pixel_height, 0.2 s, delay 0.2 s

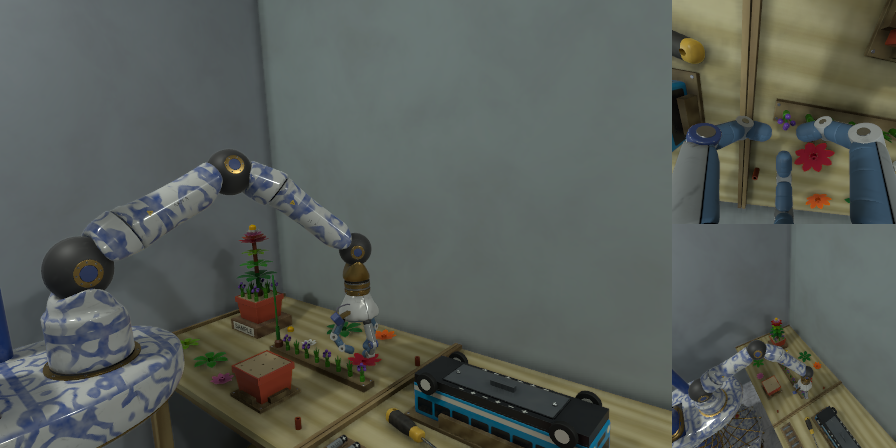R 28 510 1064, 0 100 -1, -43 1 90, 31, tips 0 -23 133, 20 12 132, -20 12 132. Base. Camera 599, -1 18 98, 100 6 0

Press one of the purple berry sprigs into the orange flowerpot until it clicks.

R361356076501501500501t500500499i501500500m500500500 B500500500
